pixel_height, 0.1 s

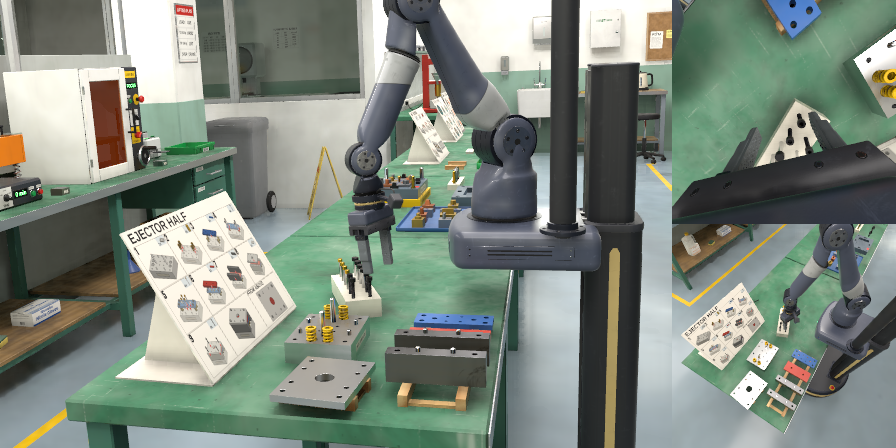R 69 423 1569, 10 99 -5, -58 2 -82, 70. Base. Camera 531, -1 21 98, 100 5 0

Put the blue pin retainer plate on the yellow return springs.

R390268105501491502500 B500500500
